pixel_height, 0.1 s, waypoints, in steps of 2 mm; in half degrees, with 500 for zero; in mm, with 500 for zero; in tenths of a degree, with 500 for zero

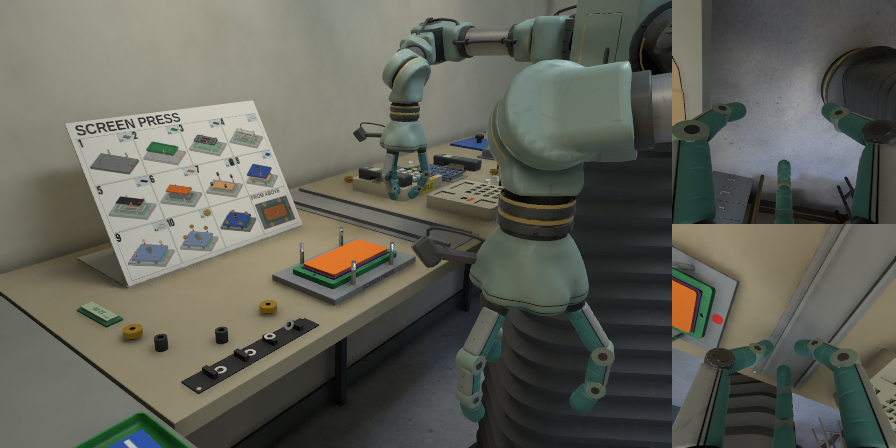R 137 330 1124, 0 100 0, 68 0 73, 29, tips 0 -22 147, 20 11 147, -20 11 147. L 165 309 434, 1 100 -1, -12 1 99, 95, tips 0 55 146, 48 -28 146, -48 -27 147. Base. Camera 1229, 0 34 94, 100 0 0

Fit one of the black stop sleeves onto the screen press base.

R411185449501496499499t500500500i500500500m500500500 L514382460501500501499t500500500i500500500m500500500 B500500500
